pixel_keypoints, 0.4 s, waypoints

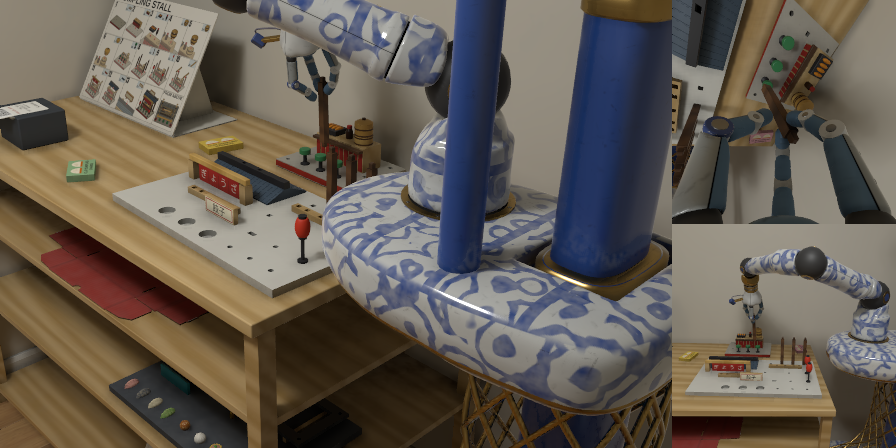R -29 -261 1579, 29 73 62, 69 -61 39, 17, tips 0 -23 147, 12 5 147, -12 5 147. Base. Camera 647, 1 -90 -43

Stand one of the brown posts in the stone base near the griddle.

R478170583491252581498243577t500500500i483498493m517499492 B500500500
